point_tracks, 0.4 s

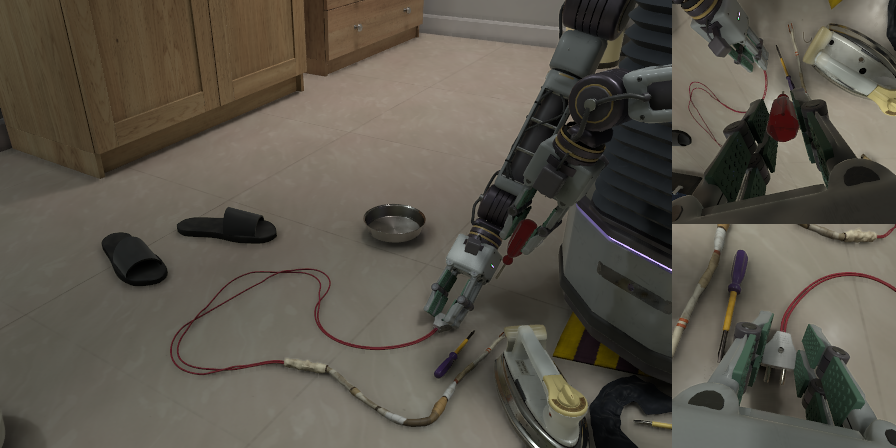R 207 166 1174, -50 86 -10, -70 -33 63, 33. L 286 11 933, -27 74 62, 72 58 -39, 26. Camera 756, -2 -87 -49
0: (473.8, 255.9, 1.187)
1: (455.3, 316.5, 1.158)
2: (432.4, 304.6, 1.191)
10: (563.4, 167.3, 0.859)
11: (537.2, 239.5, 0.924)
12: (511.6, 221.6, 0.942)

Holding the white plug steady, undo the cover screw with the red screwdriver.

0: (474.3, 252.8, 1.184)
1: (448.5, 309.8, 1.165)
2: (439.6, 305.2, 1.178)
10: (563.3, 167.4, 0.859)
11: (529.7, 234.4, 0.929)
12: (518.7, 226.7, 0.937)
